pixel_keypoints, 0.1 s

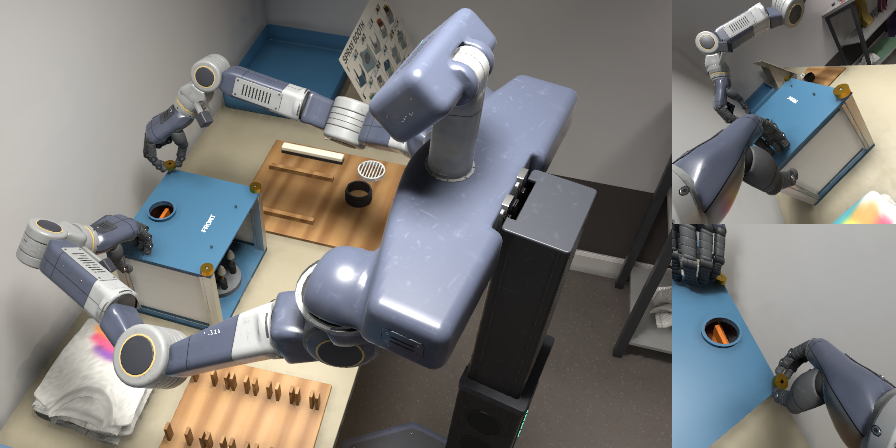R -364 -134 1564, -2 70 71, -97 15 -17, 18, tips 15 30 124, 24 63 125, 6 64 126, -10 43 56, -22 42 51. L -390 66 1395, 11 54 84, -53 74 -41, 34, tips 15 -22 124, 21 -71 126, 4 -72 125, -12 -72 121, -27 -73 109. Base. Camera 2055, 0 -69 -72

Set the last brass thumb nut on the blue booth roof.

R326342501340407500330410502t501508498i499496499m500496499r500499500l501500501 L279503505292570502312536505t500500500i500499500m500499501l500500500 B500500500
